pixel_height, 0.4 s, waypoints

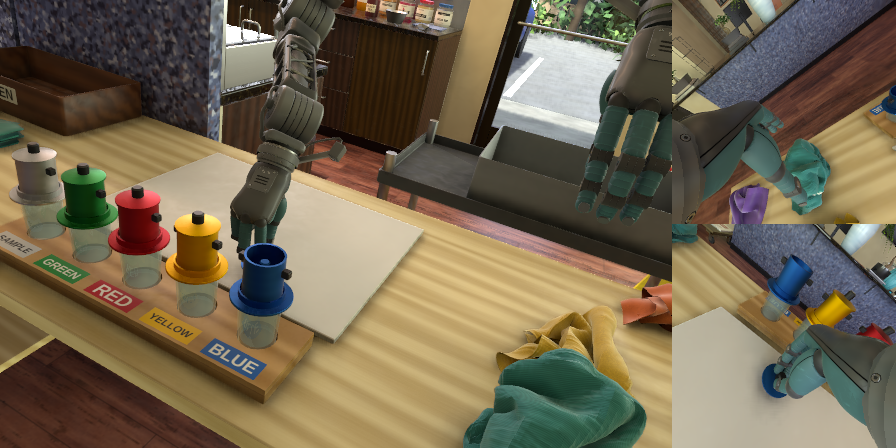R -54 427 636, 0 100 1, -36 1 -93, 7, tips 16 34 124, 24 55 125, 6 57 125, -10 40 60. L 267 148 414, 0 100 0, 45 0 89, 96, tips 15 12 123, 21 -106 124, 4 -106 125, -13 -107 122. Camera 471, 8 49 87, 99 -15 0

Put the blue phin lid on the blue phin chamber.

R262217117500499500493t501511497i499494498m500495498r500502496 L594179323
